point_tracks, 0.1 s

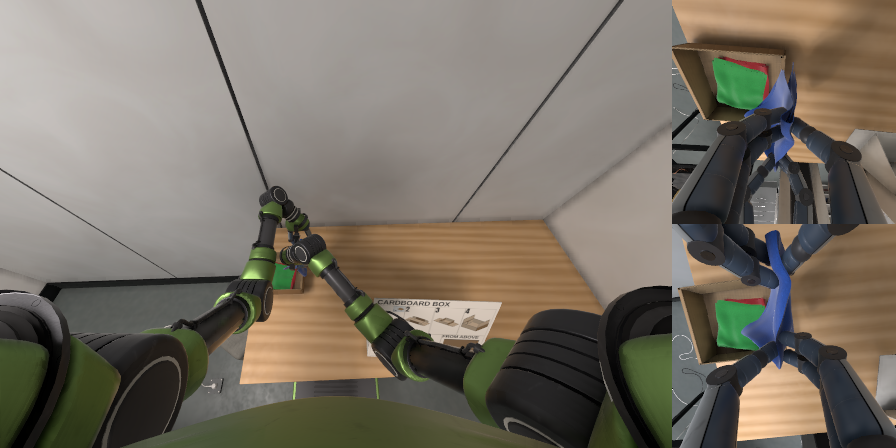R -145 152 876, 1 35 94, 100 0 -1, 0, tips 0 -12 145, 12 3 148, -12 4 146. L -146 81 921, -1 74 67, 100 1 0, 0, tips 0 12 146, 12 -4 146, -12 -4 148. Base. Camera 1020, 0 -56 -83
0: (292.0, 255.3, 0.763)
1: (295.3, 262.0, 0.876)
2: (300.4, 262.0, 0.876)
3: (0.000, -0.012, 0.145)
4: (0.012, 0.003, 0.148)
5: (-0.012, 0.004, 0.146)
10: (296.4, 220.8, 0.841)
11: (302.0, 242.7, 0.921)
12: (297.1, 242.7, 0.921)
13: (0.000, 0.012, 0.146)
14: (0.012, -0.004, 0.146)
15: (-0.012, -0.004, 0.148)
base: (0.000, 0.000, 0.000)

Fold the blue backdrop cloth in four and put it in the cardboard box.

0: (291.9, 255.2, 0.763)
1: (295.2, 261.9, 0.876)
2: (300.3, 261.9, 0.875)
3: (0.000, 0.000, 0.140)
4: (0.012, -0.009, 0.142)
5: (-0.012, -0.004, 0.143)
10: (296.2, 220.8, 0.841)
11: (301.8, 242.7, 0.921)
12: (297.0, 242.6, 0.921)
13: (0.000, 0.001, 0.141)
14: (0.012, 0.003, 0.143)
15: (-0.012, 0.008, 0.142)
